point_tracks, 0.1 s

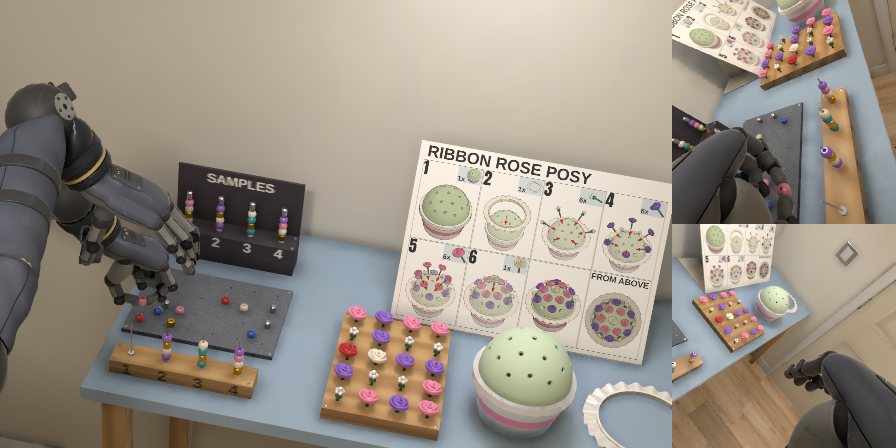R -237 38 1337, -11 82 56, 98 -1 21, 96, tips 15 -12 123, 21 106 124, 4 106 125, -13 107 122, -28 104 102. L -292 122 1687, -11 83 55, -94 9 -32, 2, tips 17 -34 106, 18 -59 108, 6 -43 69, -10 -41 61, -21 -40 55. Camera 1162, 11 -82 -56
0: (137.6, 169.1, 1.270)
1: (86.4, 255.2, 1.325)
2: (185.1, 254.0, 1.349)
3: (0.015, -0.012, 0.123)
4: (0.021, 0.106, 0.124)
5: (0.004, 0.106, 0.125)
6: (-0.013, 0.107, 0.122)
7: (-0.028, 0.104, 0.102)
10: (142.4, 238.7, 1.620)
11: (133.8, 304.6, 1.683)
12: (148.5, 303.0, 1.690)
13: (0.017, -0.034, 0.106)
14: (0.018, -0.059, 0.108)
15: (0.006, -0.043, 0.069)
16: (-0.010, -0.041, 0.061)
17: (-0.021, -0.040, 0.055)

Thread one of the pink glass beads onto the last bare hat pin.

0: (137.4, 169.0, 1.271)
1: (86.4, 255.1, 1.325)
2: (185.0, 253.9, 1.349)
10: (133.7, 249.1, 1.599)
11: (126.1, 315.3, 1.662)
12: (139.8, 313.7, 1.669)
13: (0.017, -0.035, 0.105)
14: (0.018, -0.057, 0.107)
17: (-0.021, -0.040, 0.056)
